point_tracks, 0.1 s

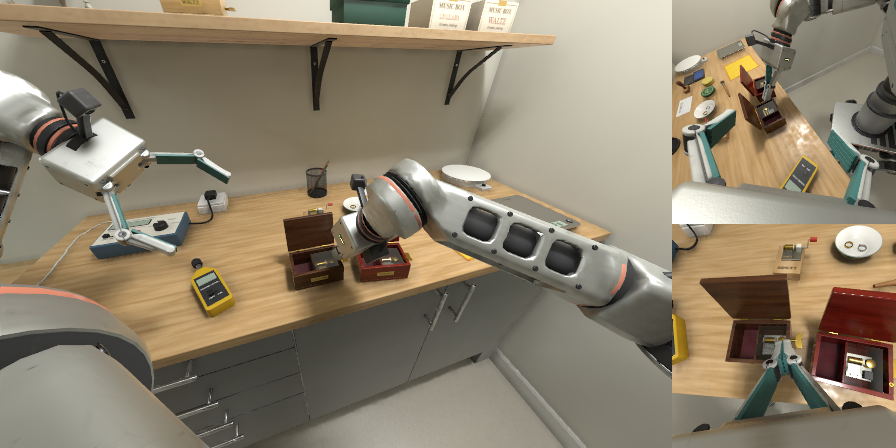R 8 67 513, -30 37 88, 87 -28 41, 0. L -219 -21 376, 81 48 32, -26 80 -54, 144. Camera 417, 0 -83 -56
0: (358.8, 235.2, 0.408)
1: (334.5, 253.7, 0.509)
2: (342.0, 250.8, 0.518)
10: (124.7, 170.8, 0.337)
11: (172.7, 253.3, 0.332)
12: (229.7, 177.1, 0.420)

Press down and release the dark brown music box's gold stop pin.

0: (373.4, 223.7, 0.382)
1: (345.9, 245.0, 0.485)
2: (353.8, 242.4, 0.492)
10: (124.1, 170.5, 0.336)
11: (172.3, 253.3, 0.331)
12: (229.4, 176.8, 0.420)
